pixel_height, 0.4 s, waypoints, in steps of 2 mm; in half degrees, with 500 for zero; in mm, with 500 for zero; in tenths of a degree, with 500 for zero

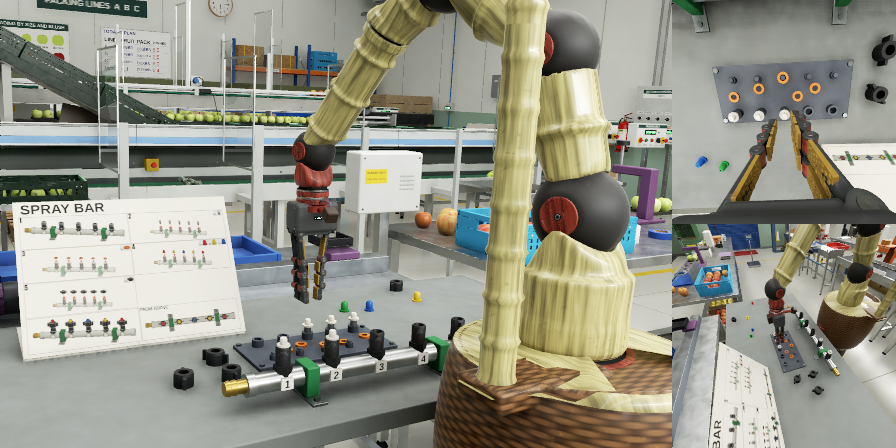R -37 378 1322, 1 100 -1, -87 0 -49, 22. Base. Camera 1337, 1 18 98, 100 -4 0

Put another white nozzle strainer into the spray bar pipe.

R308298470501500501500 B500500500
